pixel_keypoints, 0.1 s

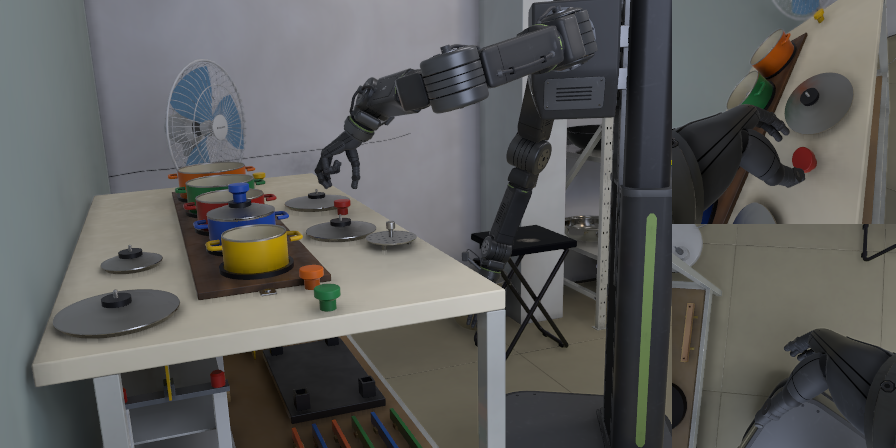R 387 261 1937, -40 79 -46, 11 54 83, 81, tips 13 -10 103, 18 89 104, 3 90 105, -11 90 102, -24 88 86. L 10 -87 1449, 5 97 24, 91 5 -41, 48, tips 12 -9 105, 20 -70 105, 5 -69 105, -8 -33 55, -18 -33 50. Base. Camera 1177, -6 -97 -24

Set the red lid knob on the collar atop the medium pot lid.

R646583500634623500632646500i500500500r500500500 L501358500520442499488441501t500500500i500499500m500500500r500500500l500500500
